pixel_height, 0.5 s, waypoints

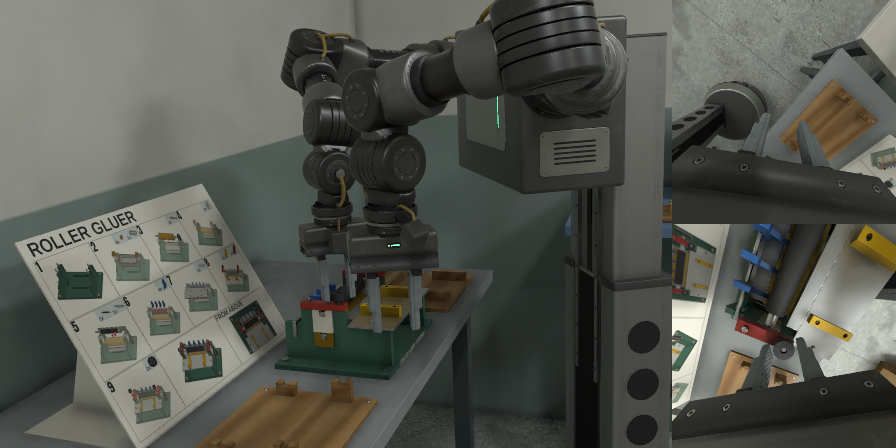R -22 392 1259, 1 100 1, 96 -1 28, 34. L 55 340 952, 0 100 0, -100 0 -5, 38. Base. Camera 527, -1 21 98, 100 7 0

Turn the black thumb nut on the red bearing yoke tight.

R337291135500371500500 L395319187499501500500 B500500501
